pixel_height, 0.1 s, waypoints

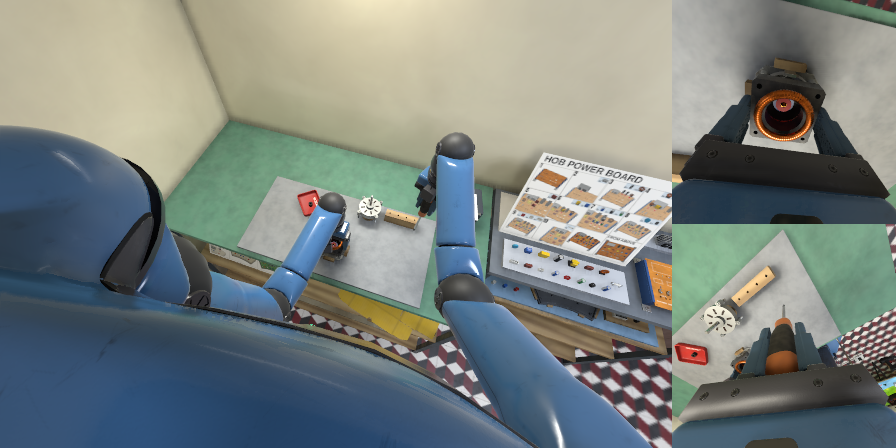R 260 671 440, 0 100 -1, 71 0 -71, 30. L -10 854 417, 0 100 1, -94 0 34, 80. Base. Head 25 60. Camera 912, 0 87 49, 100 0 0

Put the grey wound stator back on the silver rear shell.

R425205241500501499495 L332241059499499501487 B500500501 E499500
